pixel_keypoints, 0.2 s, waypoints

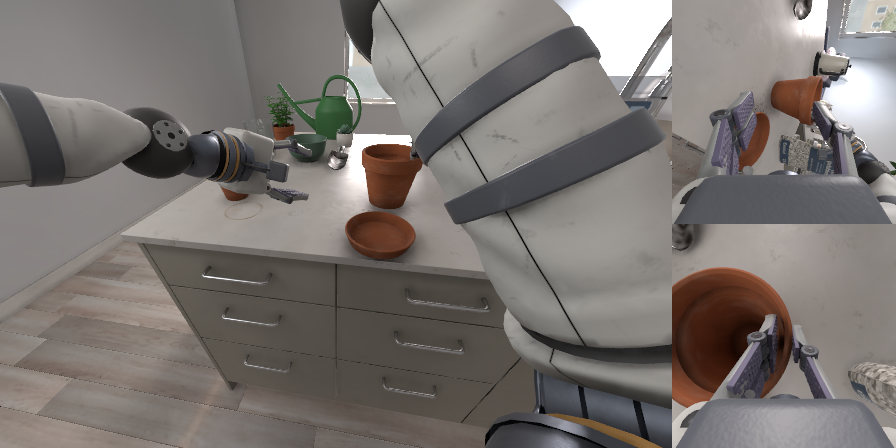R 211 -169 563, 8 35 93, 99 9 -11, 16. L -71 -97 431, 50 -6 86, 23 -95 -20, 70. Camera 1215, 0 -83 -56

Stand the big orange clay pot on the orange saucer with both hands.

R588343503566399499574399506 L410407499
